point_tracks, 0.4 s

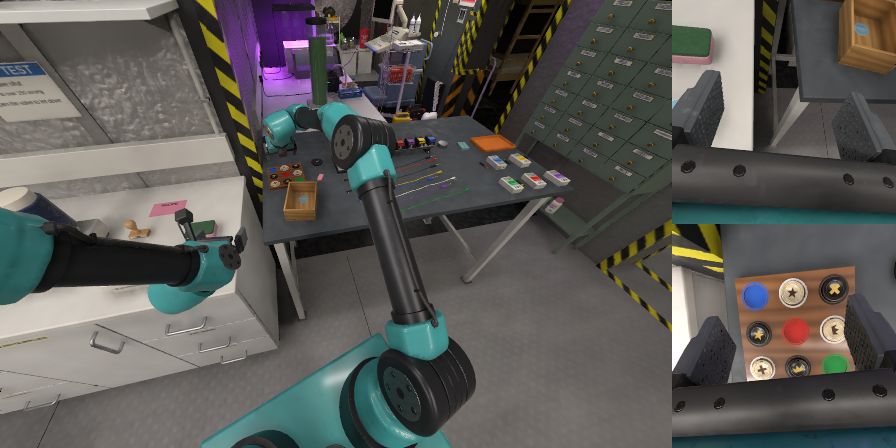R -227 -294 917, -21 13 97, 94 -25 24, 94. L -294 33 580, -8 -42 90, 100 -7 6, 94. Camera 604, 0 -66 -75
0: (278.6, 136.5, 0.801)
1: (265.5, 153.7, 0.904)
2: (293.3, 148.7, 0.931)
10: (200.2, 262.5, 0.472)
11: (244.1, 234.1, 0.583)
12: (198.9, 237.1, 0.577)

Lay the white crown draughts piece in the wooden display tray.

done
